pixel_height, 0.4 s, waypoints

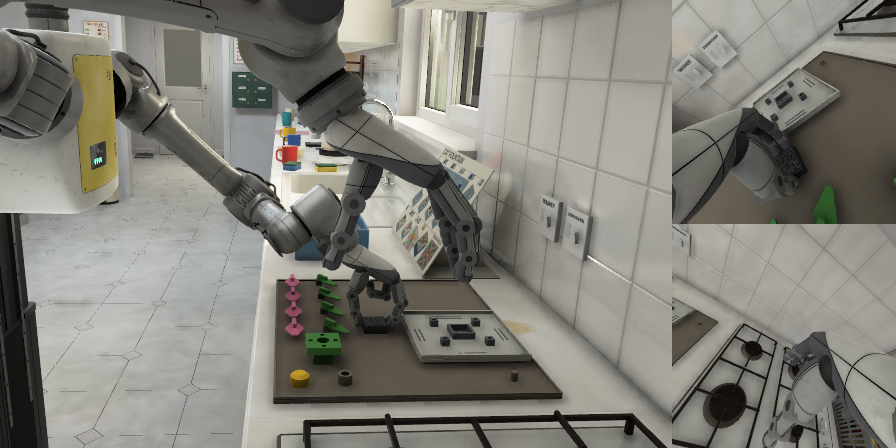R 64 177 552, 0 100 0, 100 0 -9, 104, tips 9 -10 133, 25 112 135, 6 113 135, -11 113 131. L 87 452 1029, 0 100 0, -100 0 -8, 38, tips 14 -24 134, 26 -78 135, 6 -77 135, -11 -44 68. Base. Camera 479, 1 25 97, 100 -3 0

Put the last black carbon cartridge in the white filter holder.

R395258302m500500500 L374309044500498500485t502473492i498516497m500515496r500499495 B500500500
